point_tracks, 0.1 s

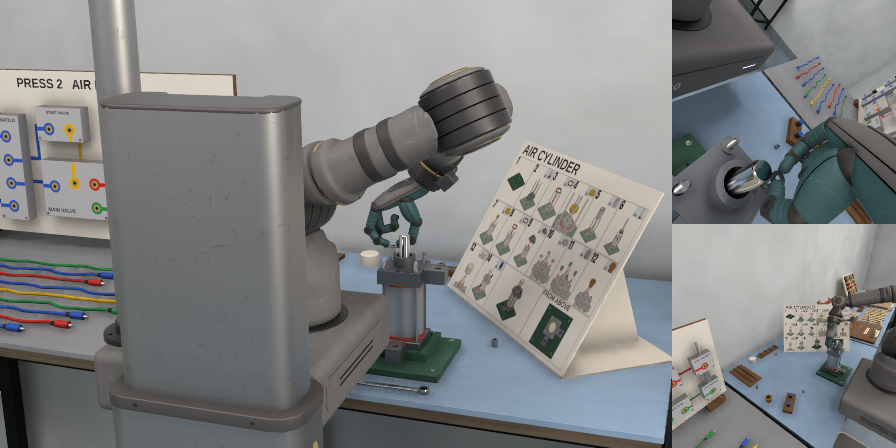R 86 37 1509, 3 96 27, -96 -5 27, 4, tips 14 27 91, 15 49 92, 6 38 54. Base. Camera 1414, -2 -96 -27
0: (390.4, 170.6, 1.476)
1: (399.0, 247.4, 1.505)
2: (383.6, 246.5, 1.512)
3: (0.014, 0.027, 0.091)
4: (0.015, 0.049, 0.092)
5: (0.006, 0.038, 0.054)
base: (0.000, 0.000, 0.000)

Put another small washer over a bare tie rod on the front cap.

0: (390.6, 172.0, 1.476)
1: (397.9, 248.7, 1.506)
2: (385.2, 248.0, 1.512)
3: (0.015, 0.031, 0.089)
4: (0.016, 0.045, 0.090)
